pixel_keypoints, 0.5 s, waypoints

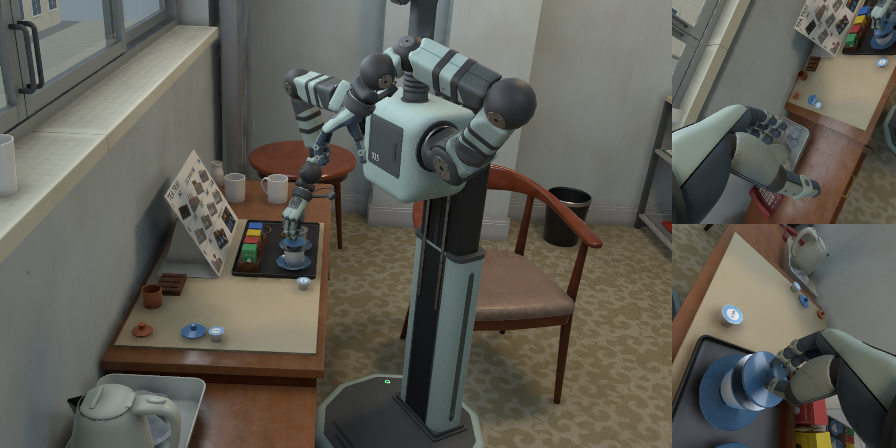R -128 36 2127, -6 91 41, -51 32 -80, 9, tips 12 29 104, 20 51 105, 5 50 105, -8 35 47. L 16 -136 1428, 12 92 36, 93 3 -38, 70, tips 13 2 105, 17 -81 105, 3 -81 105, -11 -81 102. Base. Camera 1678, 4 -91 -42

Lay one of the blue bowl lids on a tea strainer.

R460469504460521502456523505t499508497i499495499m501496498r500501500 L500316500529401499486401501t500501500i500500500m500500500r500500500 B500500500
